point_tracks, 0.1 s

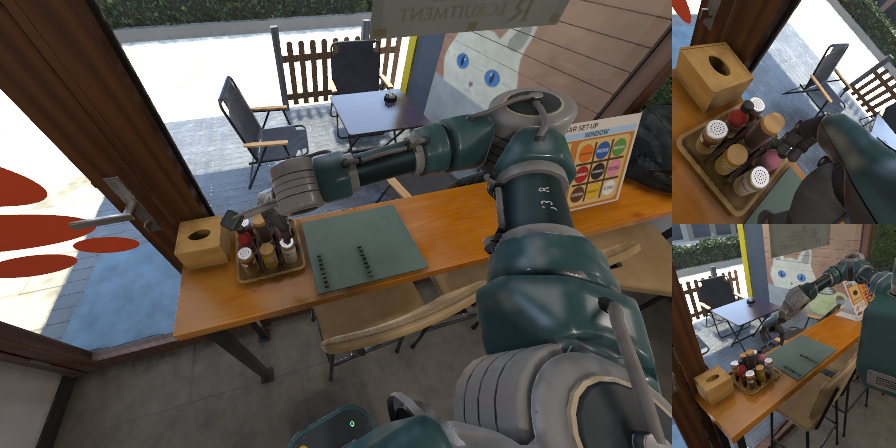R -130 9 568, -1 63 77, -57 -64 51, 60, tips 15 9 124, 24 84 125, 7 84 126, -10 40 66, -22 39 58. Base. Head -25 50. Camera 1605, 0 -64 -77
0: (267.0, 187.8, 0.475)
1: (285.8, 239.0, 0.547)
2: (269.8, 216.1, 0.588)
3: (0.015, 0.009, 0.124)
4: (0.024, 0.084, 0.125)
5: (0.007, 0.084, 0.126)
6: (-0.010, 0.040, 0.066)
7: (-0.022, 0.039, 0.058)
base: (0.000, 0.000, 0.000)
head: (-0.433, 0.871)

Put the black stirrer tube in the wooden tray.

0: (273.7, 196.9, 0.468)
1: (292.1, 247.6, 0.540)
2: (275.5, 224.1, 0.581)
3: (0.015, 0.010, 0.124)
4: (0.024, 0.085, 0.125)
7: (-0.021, 0.039, 0.059)
